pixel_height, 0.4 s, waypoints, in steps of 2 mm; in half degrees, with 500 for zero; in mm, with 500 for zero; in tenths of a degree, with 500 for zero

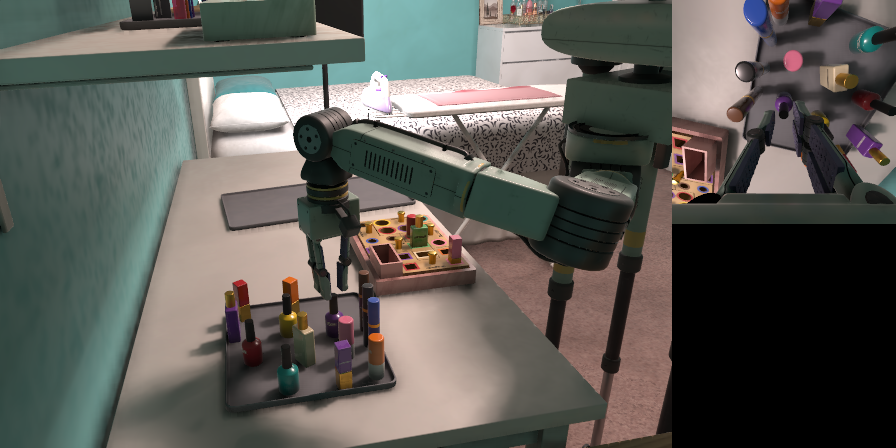R -24 439 788, 0 100 1, -90 1 -44, 23. Base. Camera 1344, -2 39 92, 100 4 0

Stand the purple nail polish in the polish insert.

R332297437499500501500 B500500500
